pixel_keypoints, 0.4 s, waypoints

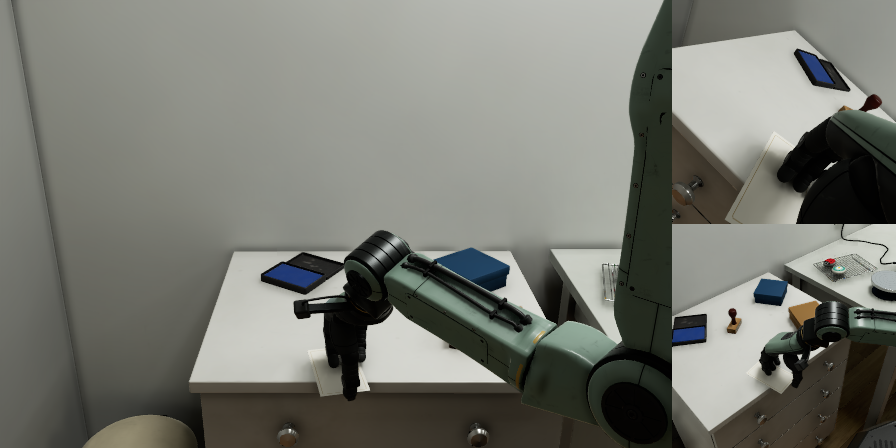R 12 224 1055, 0 93 36, -18 -35 92, 67, tips 19 13 149, 27 99 150, 5 100 150, -16 99 145. Camera 630, -1 -92 -38

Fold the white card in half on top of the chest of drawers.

R500646467501771491499712483t500501500i500500500m501497501r500499500
